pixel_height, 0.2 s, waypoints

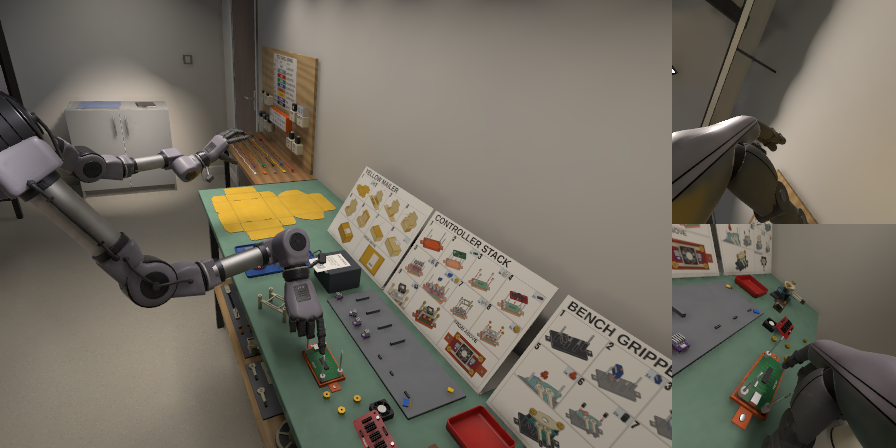R -18 658 728, -1 100 0, 42 0 -91, 71, tips 15 -12 123, 26 105 124, 5 44 75, -11 40 66, -27 38 59. L -342 438 1495, 62 23 75, -35 94 0, 96, tips 15 12 123, 26 -105 124, 5 -106 125, -16 -106 122, -40 -102 103. Base. Camera 727, 3 44 90, 100 -7 0

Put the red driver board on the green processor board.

R308333070500500500498t500502501i500498501m500500500r500499500l500500500 L239148288t500500500i500500500m500500500 B500500500
